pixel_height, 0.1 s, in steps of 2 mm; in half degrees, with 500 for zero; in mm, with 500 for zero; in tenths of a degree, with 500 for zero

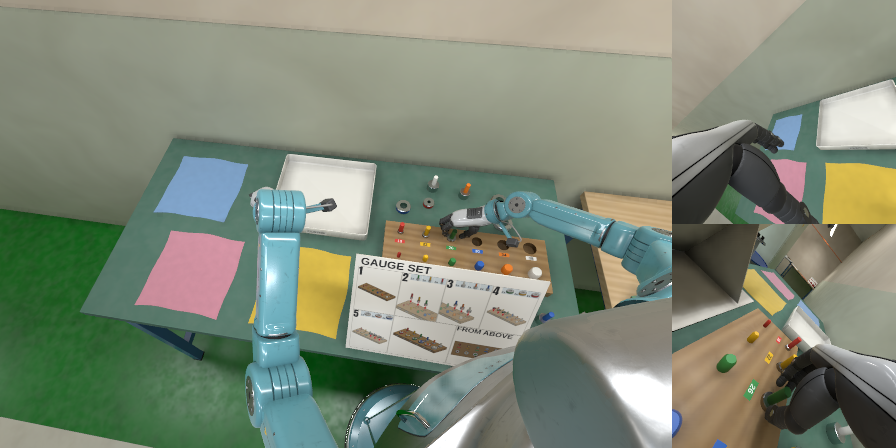R 337 932 526, -5 100 7, -97 -7 25, 30, tips 15 25 124, 21 70 125, 4 70 125. L -137 643 389, 0 100 0, 55 0 -83, 96, tips 15 12 123, 21 -106 124, 4 -106 125. Base. Camera 1834, -2 86 52, 100 2 0

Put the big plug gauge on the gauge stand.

R455231455500500500501t500500500i500500500m500500500 B500500500
